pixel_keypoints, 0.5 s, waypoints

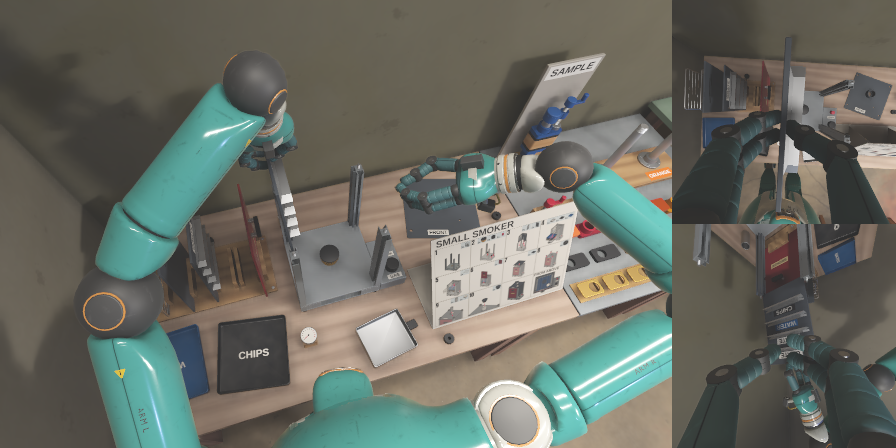R 125 -65 686, -85 7 53, -24 84 -49, 6, tips 0 -12 145, 12 11 146, -12 11 147. L -118 -116 686, -11 19 98, 96 -24 15, 0, tips 0 8 144, 12 -8 146, -12 -8 146. Base. Camera 1109, 1 -51 -86

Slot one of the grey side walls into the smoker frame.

R642429500572436498569450501t500500500i500500500m500500500 L431359589442407570432410571t500470480i500525486m500525486 B500500500
